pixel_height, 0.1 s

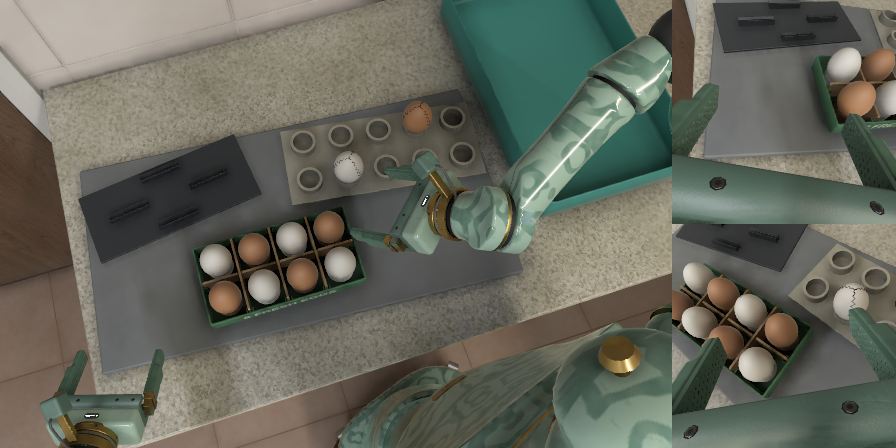R 58 828 319, -67 65 36, 47 0 88, 100. L -313 871 96, -1 54 84, 100 0 1, 100. Base. Camera 1044, 0 94 33, 100 0 0

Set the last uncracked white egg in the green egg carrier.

done
